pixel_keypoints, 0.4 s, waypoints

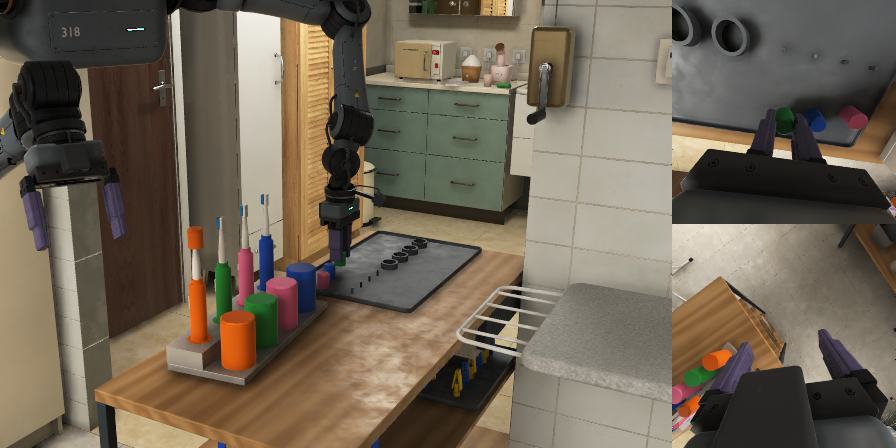R -341 14 1065, 24 97 -10, -80 14 -58, 94. L 9 65 1760, -1 96 29, -48 25 -84, 25. Camera 619, 1 -96 -29

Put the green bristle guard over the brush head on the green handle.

R228386500 L494383457489470459498463457
